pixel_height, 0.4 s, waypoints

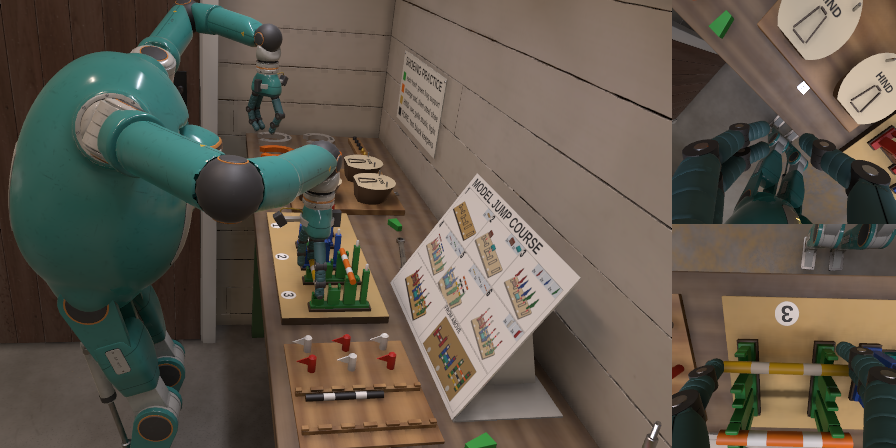R 8 611 1071, 0 100 -1, -23 1 97, 117, tips 0 -69 147, 12 60 150, -12 71 146. L -149 496 1647, 1 100 0, 80 -1 -60, 28, tips 0 23 145, 12 -22 146, -12 -22 147. Base. Camera 685, 4 42 90, 100 -9 0

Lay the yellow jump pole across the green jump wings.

R311276064500500500485t500509502i500501500m500484504 L265126189500500500501t500501500i500500500m500500500 B500500500
